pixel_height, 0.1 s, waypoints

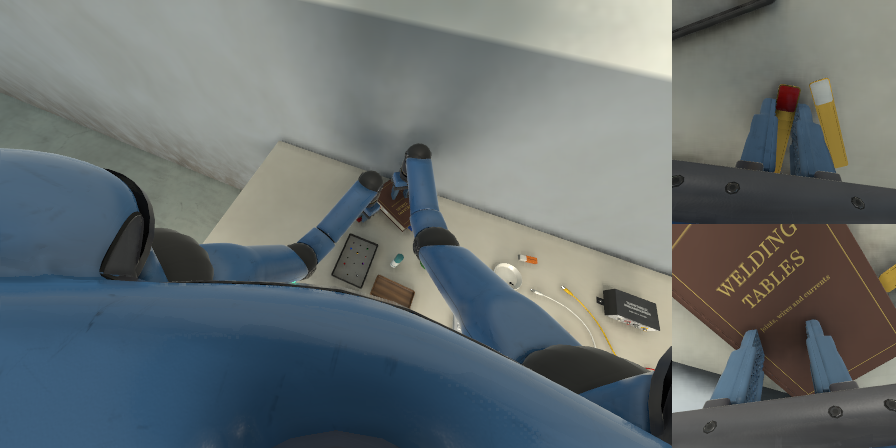R 258 769 495, 0 100 0, -99 0 -14, 40. L 107 790 407, 0 100 0, -62 0 79, 17. Base. Camera 816, 0 90 43, 100 0 0

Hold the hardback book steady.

R398195037500499500501 L362215024499500500496 B500501500
